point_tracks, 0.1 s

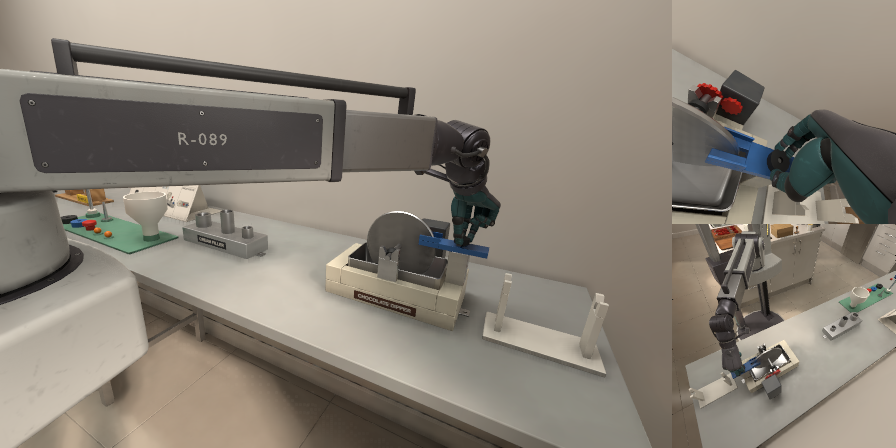R 274 28 691, -4 95 32, 71 -20 67, 21, tips 13 28 122, 24 65 123, 6 64 122, -8 29 70, -17 31 60. Base. Camera 416, 3 -95 -31
0: (471.6, 181.2, 0.653)
1: (457.7, 238.4, 0.677)
2: (466.3, 234.1, 0.705)
3: (0.013, 0.028, 0.122)
4: (0.024, 0.065, 0.123)
5: (0.006, 0.064, 0.122)
6: (-0.008, 0.029, 0.070)
7: (-0.017, 0.031, 0.060)
base: (0.000, 0.000, 0.000)

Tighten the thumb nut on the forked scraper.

0: (471.1, 181.1, 0.654)
1: (457.6, 236.9, 0.686)
2: (466.4, 235.2, 0.698)
3: (0.019, 0.060, 0.108)
4: (0.021, 0.048, 0.118)
5: (0.006, 0.051, 0.116)
6: (-0.008, 0.028, 0.066)
7: (-0.016, 0.031, 0.059)
